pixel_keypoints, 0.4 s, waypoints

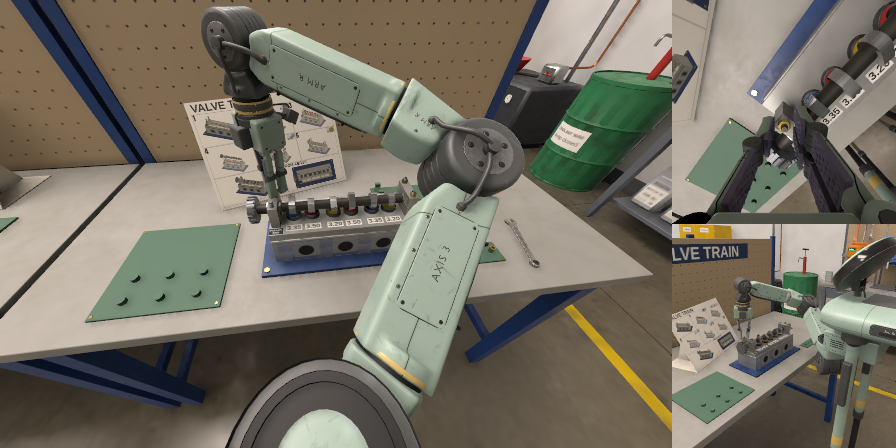R -139 -87 490, 0 71 70, 72 49 -49, 21. Base. Head -7 45. Camera 458, 0 -71 -70

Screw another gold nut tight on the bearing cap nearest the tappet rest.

R422357499426441473445437527 B500500500 E500500
